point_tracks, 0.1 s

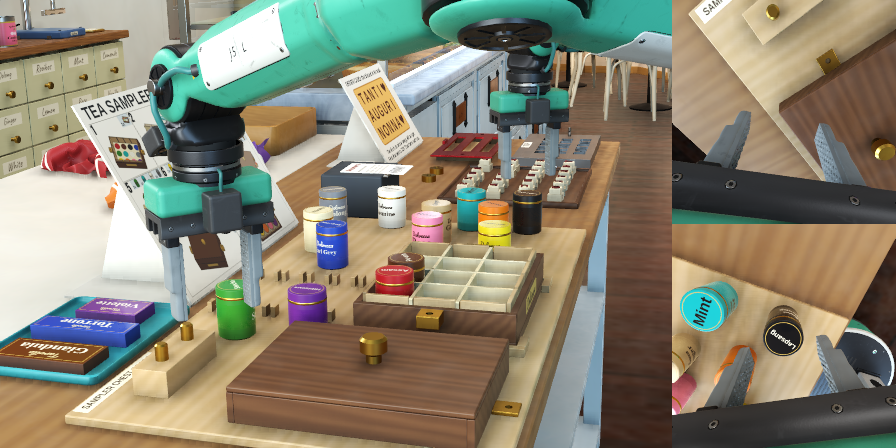R 297 -85 1595, 3 97 26, 98 -8 19, 61. L -115 72 985, 3 96 27, 89 -15 43, 63. Base. Camera 451, -3 -97 -26
0: (527.9, 90.5, 1.564)
1: (501.9, 169.9, 1.587)
2: (551.5, 165.9, 1.602)
10: (206.4, 176.0, 0.953)
11: (254.8, 290.5, 1.003)
12: (173.6, 306.5, 0.967)
base: (0.000, 0.000, 0.000)

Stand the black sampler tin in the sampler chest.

0: (527.9, 92.4, 1.564)
1: (501.9, 171.7, 1.588)
2: (551.5, 167.8, 1.603)
10: (206.6, 175.8, 0.953)
11: (255.1, 290.3, 1.003)
12: (173.8, 306.3, 0.967)
